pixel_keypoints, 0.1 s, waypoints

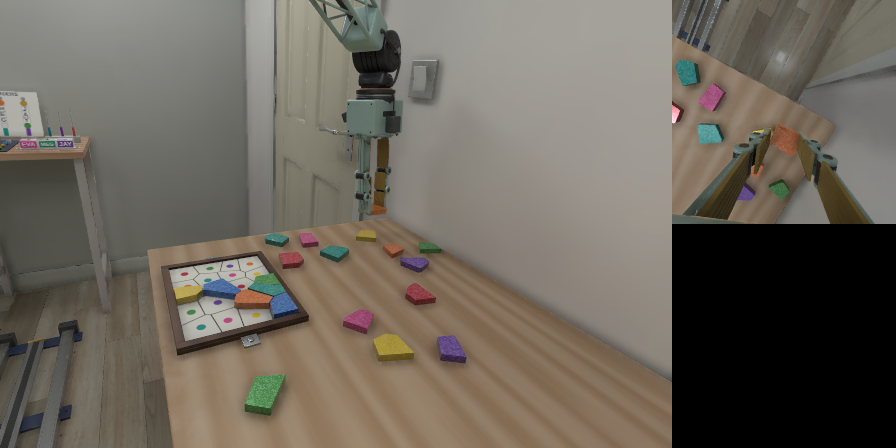R 92 -58 909, 1 95 32, 66 -25 71, 52. Camera 356, 7 -93 -37

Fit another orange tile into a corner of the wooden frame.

R512393437498471447521468424
